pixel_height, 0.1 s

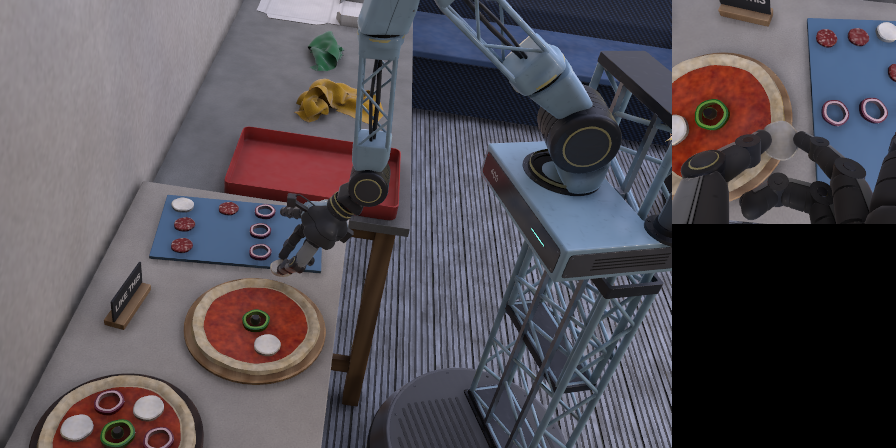R 18 1068 1203, -54 84 2, 4 0 100, 27, tips 0 -28 175, 30 128 154, 0 22 181, -30 -25 119. Camera 1162, 7 62 78, 99 -12 0

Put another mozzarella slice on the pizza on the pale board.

R281274084499496500485t500503499i500501499m500496499r500500500
